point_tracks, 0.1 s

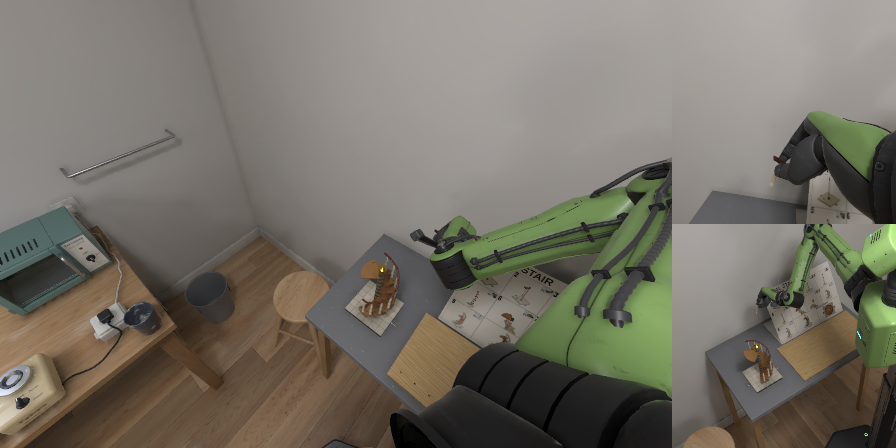R 269 28 702, -6 16 99, 74 -66 16, 0, tips 15 39 124, 16 54 126, 6 45 64, -10 42 57. Base. Head -29 46. Camera 894, 0 -70 -72
0: (463.4, 227.0, 0.584)
1: (436.2, 236.3, 0.700)
2: (441.4, 231.2, 0.703)
3: (0.015, 0.039, 0.124)
4: (0.016, 0.054, 0.126)
5: (0.006, 0.045, 0.064)
6: (-0.010, 0.042, 0.057)
base: (0.000, 0.000, 0.000)
head: (-0.499, 0.801)

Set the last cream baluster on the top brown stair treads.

0: (443.4, 214.8, 0.607)
1: (417.1, 230.2, 0.719)
2: (420.7, 224.4, 0.725)
3: (0.016, 0.047, 0.122)
4: (0.017, 0.046, 0.123)
